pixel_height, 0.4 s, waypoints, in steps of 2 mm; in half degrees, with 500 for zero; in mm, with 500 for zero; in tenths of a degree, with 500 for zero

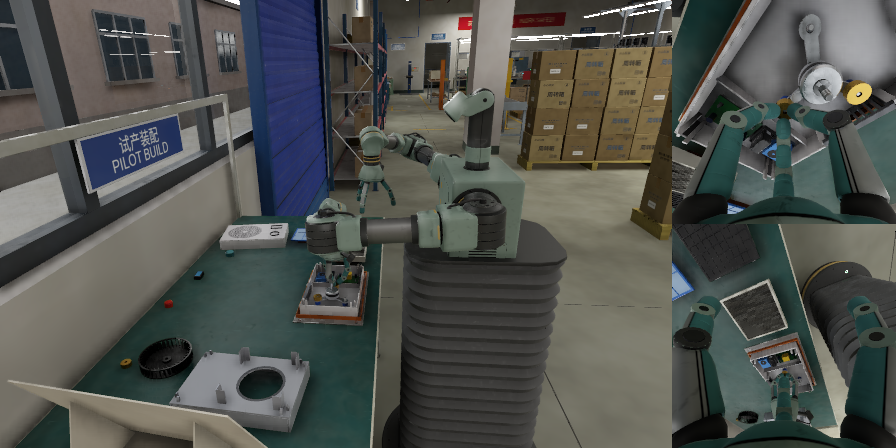R 116 501 1484, -1 100 0, 53 0 -85, 142, tips 0 -82 147, 71 41 146, -71 41 146. L -26 672 1211, 0 100 0, -39 0 -92, 11, tips 0 13 146, 11 -7 147, -11 -7 147. Base. Camera 1545, -1 36 93, 100 3 0

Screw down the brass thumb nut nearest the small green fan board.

R370202522t500500500i500500500m500500500 L334281433499413500489t500496498i493505496m507505496 B500500500
